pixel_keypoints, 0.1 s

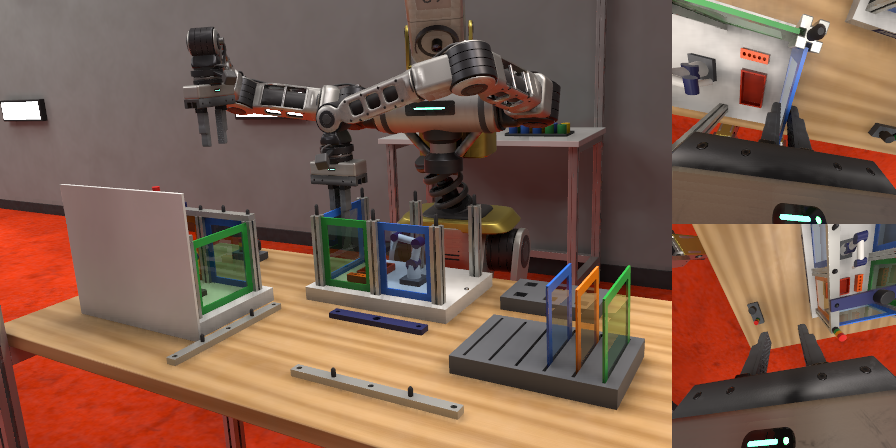R -268 -186 1499, 7 97 24, -56 24 -79, 39. L 11 -13 1418, 7 97 24, -83 -8 55, 11. Base. Camera 477, -7 -97 -24

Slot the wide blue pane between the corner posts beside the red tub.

R372291500 L501404500496488502513490498 B500500500
